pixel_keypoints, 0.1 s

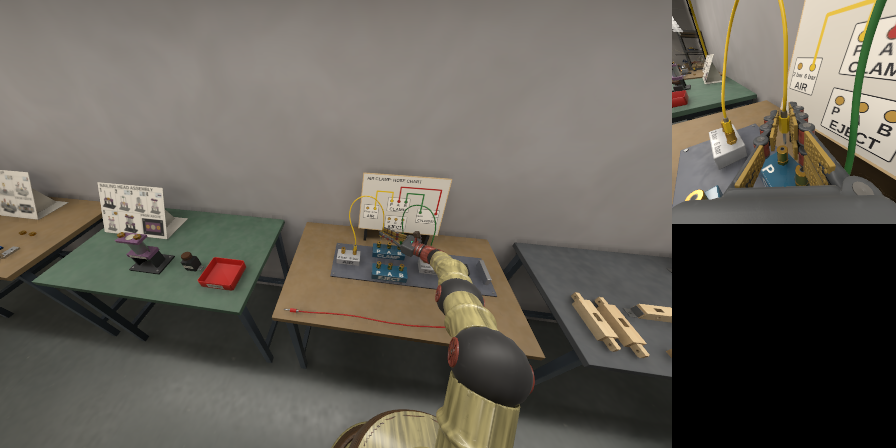R 247 46 1144, -72 -38 58, 69 -49 53, 16. Base. Camera 958, 0 -74 -67

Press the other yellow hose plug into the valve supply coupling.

R568527500546514503548510496 B500500500
